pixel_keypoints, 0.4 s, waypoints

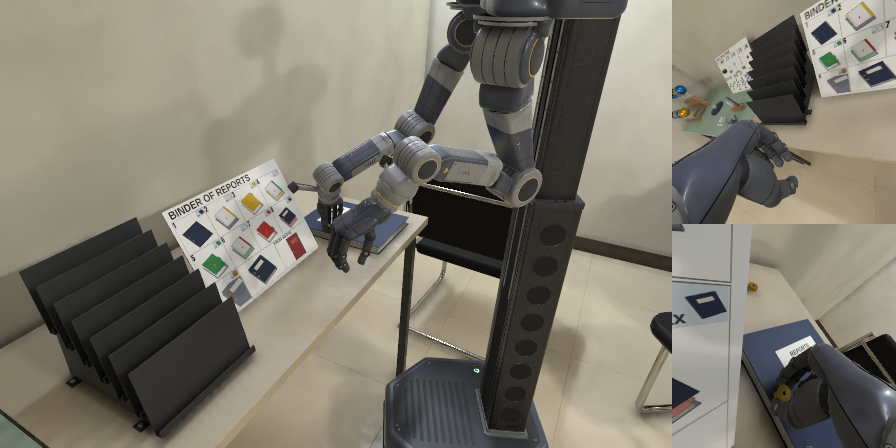R -34 4 1483, 1 88 47, 1 -47 88, 17, tips 15 32 124, 21 62 126, 4 65 125, -13 58 121, -28 60 109. L 33 71 935, 1 89 47, 99 -9 14, 20, tips 15 -29 124, 21 -64 126, 4 -64 125, -12 -65 122, -28 -67 109. Base. Camera 739, -1 -88 -47

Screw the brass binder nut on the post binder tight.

R489449499489502503490497496t500500500i500500500m501500500r500500500l500500500 L517470500524550499508553500t500500500i500500500m500500500l500500500 B500500500
